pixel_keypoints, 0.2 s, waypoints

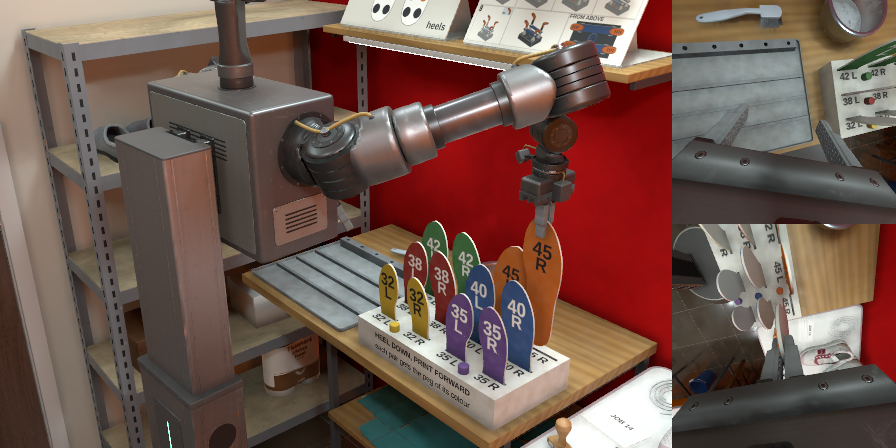R 416 13 1508, 2 92 40, 80 -25 54, 4. L 17 -10 1960, 48 80 36, 25 26 -93, 94. Base. Camera 1722, -4 -92 -39

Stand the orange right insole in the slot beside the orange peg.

R718425505709510505715507503 L483437500 B500500500
